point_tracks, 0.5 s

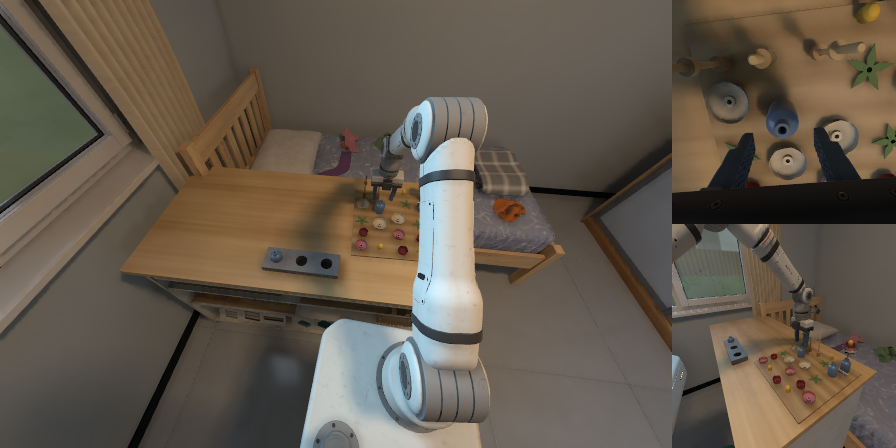R 186 -108 915, 0 61 79, 99 9 -7, 57. Base. Camera 757, 0 -61 -79
0: (387.2, 172.2, 0.820)
1: (372.1, 195.1, 0.918)
2: (391.8, 196.7, 0.912)
base: (0.000, 0.000, 0.000)

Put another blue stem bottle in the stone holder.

0: (384.8, 180.0, 0.852)
1: (370.5, 201.2, 0.950)
2: (389.4, 202.8, 0.945)
